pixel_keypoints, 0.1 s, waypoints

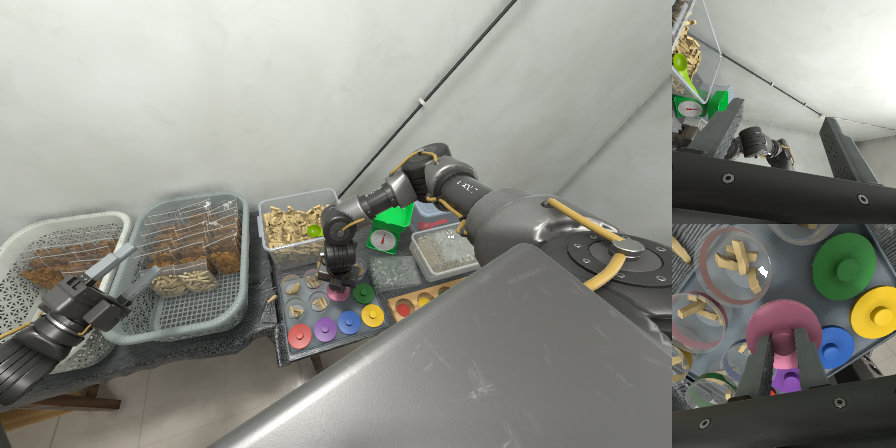R 7 199 789, 0 62 79, 97 20 -15, 22. L -375 74 485, 49 -69 53, 0 -62 -79, 75. Base. Head -30 52. Camera 839, 0 -62 -79

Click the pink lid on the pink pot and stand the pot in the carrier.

R476548506476576503482579507 L241637502290536502320572501 B501500500 E503496
